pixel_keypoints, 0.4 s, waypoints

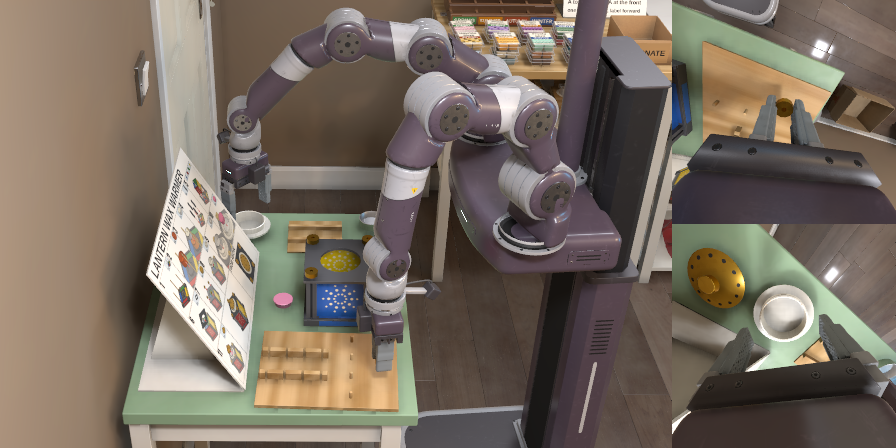R -195 -41 2092, -1 82 57, 68 -41 61, 92. L 82 240 1702, -1 83 56, 16 55 -82, 24. Base. Camera 1213, 1 -83 -56

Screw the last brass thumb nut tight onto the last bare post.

R409400500392486500430456500 L541554519545640522533626514 B500500500
